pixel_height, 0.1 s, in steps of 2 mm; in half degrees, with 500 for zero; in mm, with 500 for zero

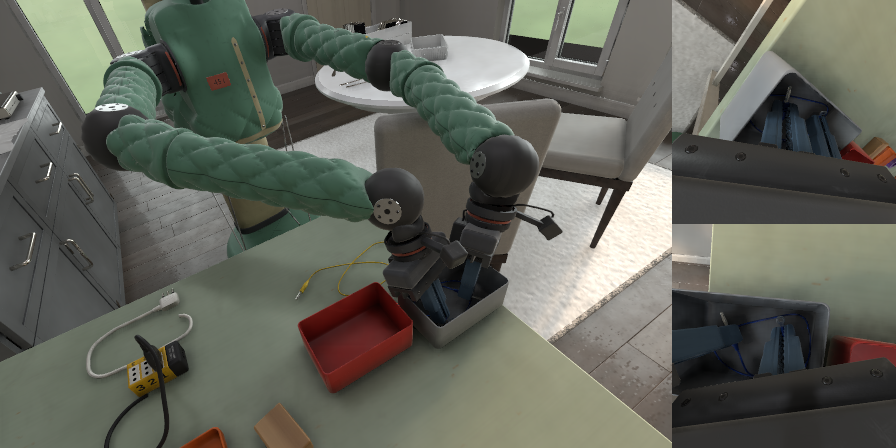R 105 481 331, 30 90 -30, -66 -3 -75, 3. L 158 477 370, -22 93 -29, -48 -36 -80, 7. Camera 1309, -8 64 77, 99 13 0

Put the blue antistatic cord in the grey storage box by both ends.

R438312414500500500497 L465288417500500500493
